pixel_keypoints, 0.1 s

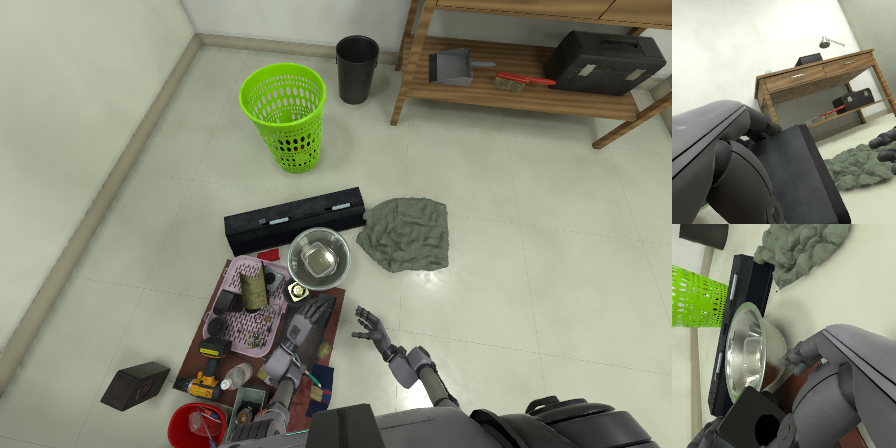R 81 368 851, -94 -33 9, 24 -46 85, 96, tips 15 -10 124, 26 103 125, 5 103 125, -16 103 122, -39 99 105. L -59 347 871, 58 -26 77, -20 87 45, 90, tips 6 6 123, 25 -100 125, 5 -97 126, -15 -96 122, -36 -86 110. Base. Head -9 69. Camera 1104, 0 -36 -93

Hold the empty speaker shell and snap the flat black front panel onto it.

R551662500t500499500i500500500m500500500r500500500l500501500 L459664501479655495483625520t505456501i498526502m501524498r501506500l499499499 B500500500 E500500
